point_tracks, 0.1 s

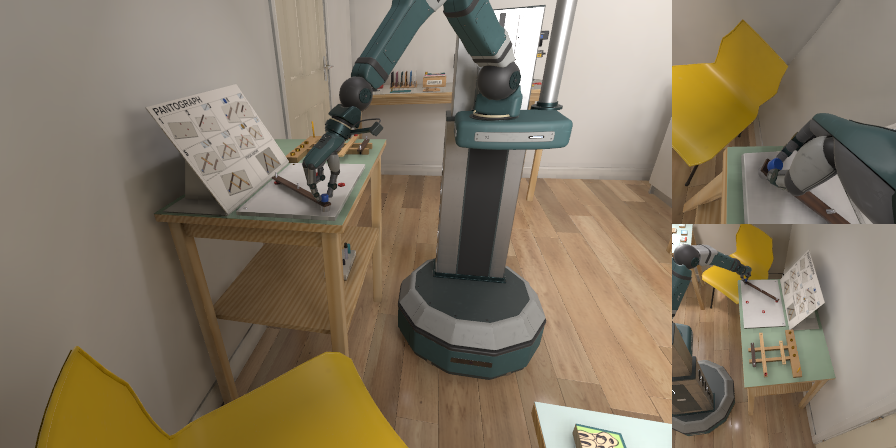R -29 -70 847, 6 89 45, -84 29 -45, 6, tips 16 31 124, 16 60 125, 6 45 62. Base. Camera 1174, -7 -89 -46
0: (318.1, 142.4, 0.792)
1: (327.3, 191.7, 0.853)
2: (317.6, 194.5, 0.841)
3: (0.016, 0.031, 0.124)
4: (0.016, 0.060, 0.125)
5: (0.006, 0.045, 0.062)
base: (0.000, 0.000, 0.000)

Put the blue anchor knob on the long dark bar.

0: (318.1, 142.4, 0.792)
1: (326.1, 192.0, 0.851)
2: (318.8, 194.2, 0.842)
3: (0.016, 0.034, 0.123)
4: (0.016, 0.058, 0.125)
